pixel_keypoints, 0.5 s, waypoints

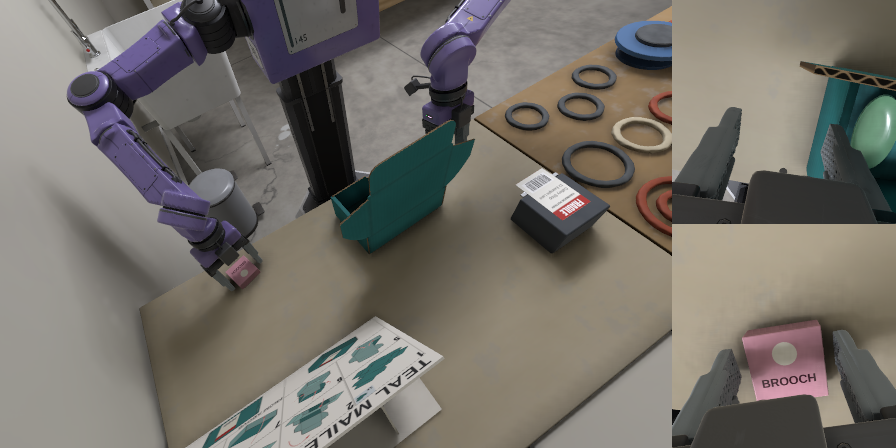R -214 107 734, 29 62 73, -65 69 -32, 75. L 251 -167 718, 25 65 71, -83 53 -19, 65. Base. Camera 653, -15 -54 -83

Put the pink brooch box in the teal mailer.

R376523505420549503393590507 L610314500 B500500500
